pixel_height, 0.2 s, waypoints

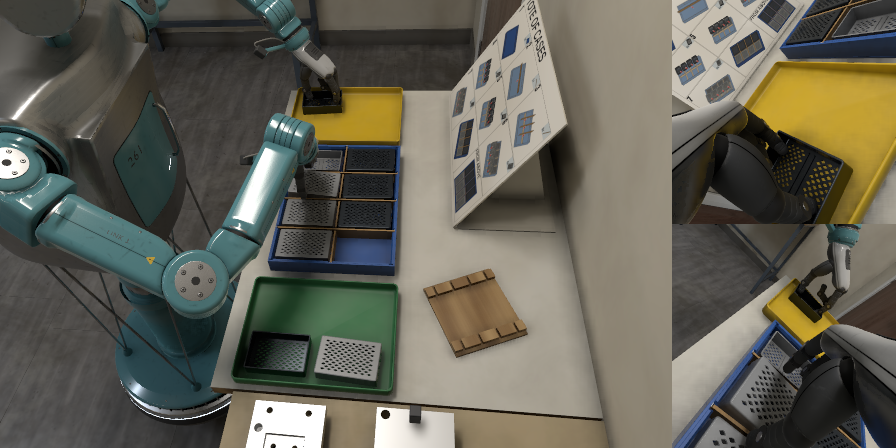R -124 771 776, 1 100 -1, 12 1 99, 50, tips 16 3 124, 15 91 125, 6 44 64. L -99 799 1073, 0 100 0, -89 0 46, 37, tips 15 -11 124, 15 -82 126, 6 -43 74. Base. Camera 826, -6 76 64, 100 8 0

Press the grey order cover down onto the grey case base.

R307179064491500502502t500498500i500502500m500500506 L322098026500500500501t499500500i500500500m500500500 B500500500
